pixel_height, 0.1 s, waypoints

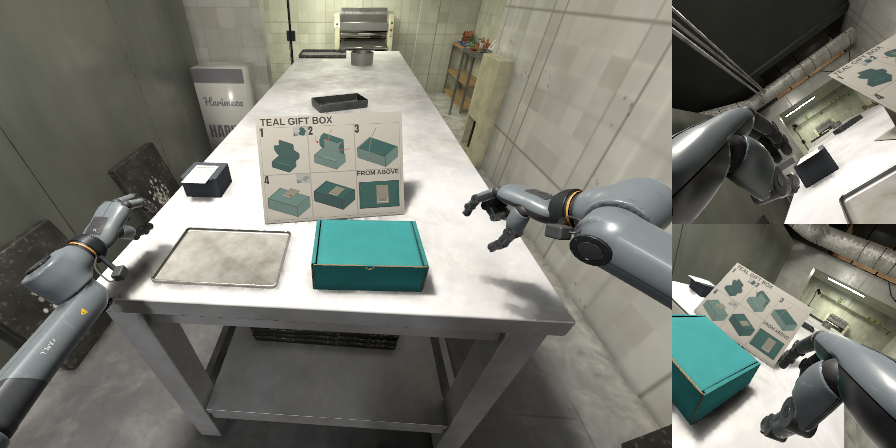R 289 365 459, -27 92 28, -27 -35 90, 44, tips 17 5 124, 27 87 125, 6 44 75, -13 40 67. L -454 432 579, 14 58 80, -4 81 -58, 26, tips 17 -26 124, 25 -68 124, 6 -68 124, -13 -40 67. Base. Head 3 38. Camera 543, 0 62 79, 100 0 0

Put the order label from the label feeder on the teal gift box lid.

R482226177500500500499t500500500i500500500m500500499r500500500 L147217110500500500499t500500500i500500500m500501500r500500500 B510500500 E502500
